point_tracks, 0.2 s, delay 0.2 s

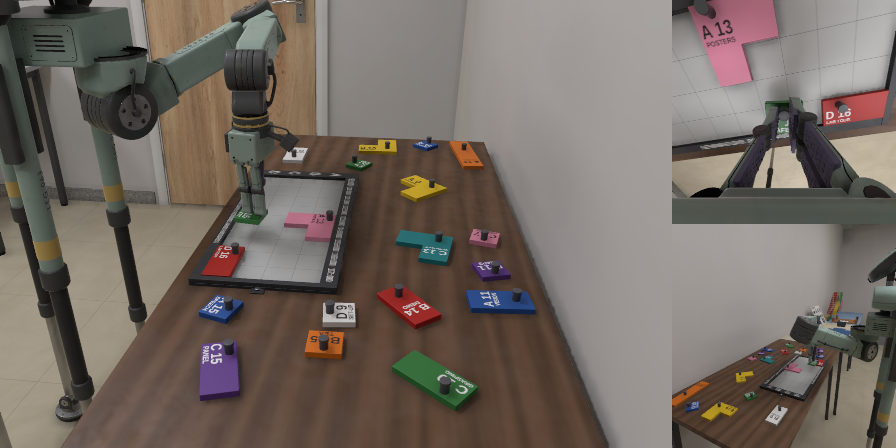R -149 -40 1071, 0 89 45, -29 43 -85, 12. Base. Camera 517, 1 -90 -44
0: (251.3, 140.5, 1.017)
1: (258.9, 198.2, 1.085)
2: (251.9, 205.1, 1.057)
base: (0.000, 0.000, 0.000)

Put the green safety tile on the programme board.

0: (235.5, 149.1, 0.992)
1: (241.4, 209.0, 1.055)
2: (238.7, 213.7, 1.037)
